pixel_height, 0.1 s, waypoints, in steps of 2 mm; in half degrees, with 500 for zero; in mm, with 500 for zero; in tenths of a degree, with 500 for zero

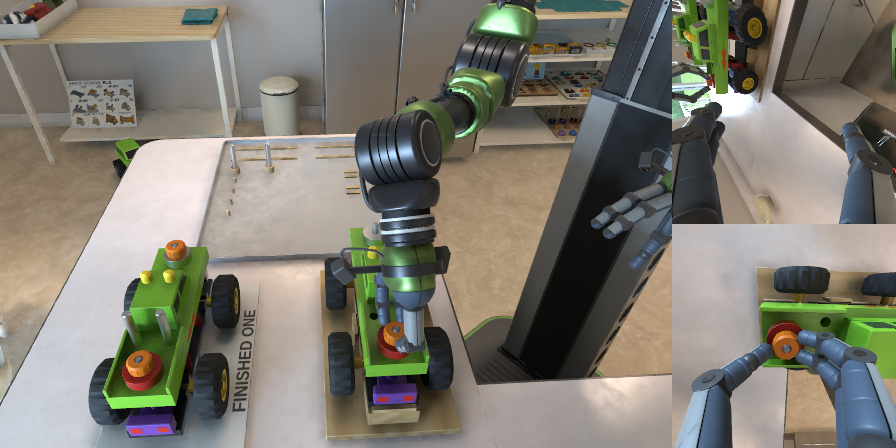R 77 485 388, -1 100 3, -18 -3 98, 25, tips 0 -21 143, 12 23 146, -12 20 146. L 426 467 532, -66 72 -23, 68 69 23, 126, tips 0 75 145, 12 -74 147, -12 -74 147. Base. Camera 1567, 0 63 78, 100 0 0

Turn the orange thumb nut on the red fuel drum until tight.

R399301561501501500499t500501500i500501500m500501500 L623243550500500500500 B500500500
